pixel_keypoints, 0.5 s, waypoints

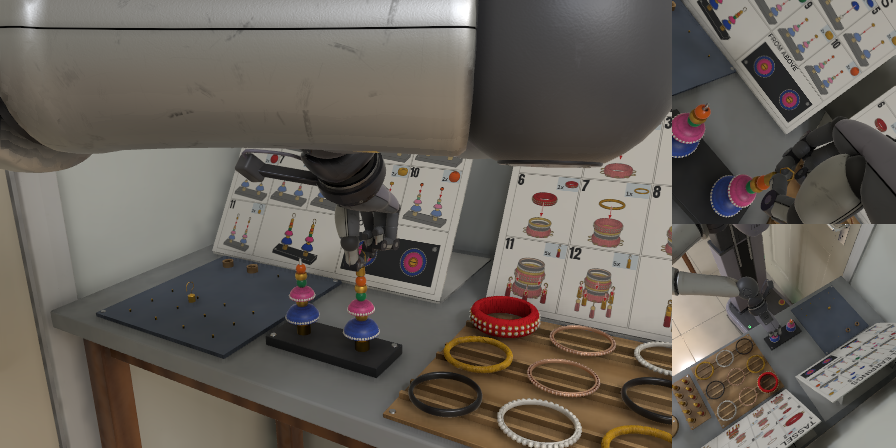R 28 48 649, 0 95 31, 47 -28 84, 0, tips 14 33 90, 16 46 91, 5 37 60, -8 34 53. Base. Camera 1143, -3 -96 -29

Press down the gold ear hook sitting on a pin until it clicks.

R525392498517564491529551504t500491502i499508501m500500503r500500503 B500500500
